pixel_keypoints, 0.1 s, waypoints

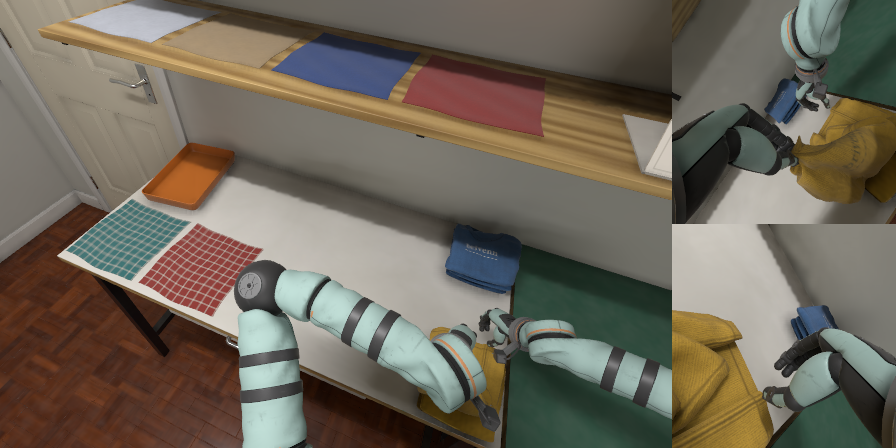R 356 261 803, -5 68 73, -8 -73 68, 23, tips 13 22 104, 17 58 105, 4 58 106. L 205 236 613, -1 60 80, -60 64 -49, 0, tips 11 -35 104, 18 -43 106, 4 -39 104. Base. Camera 1641, 5 -67 -74

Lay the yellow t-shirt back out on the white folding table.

R669630496651682495644651501t500499501i500501500m500500500 L635660498610701499615687499t508461474i496528483m501512492 B500500500
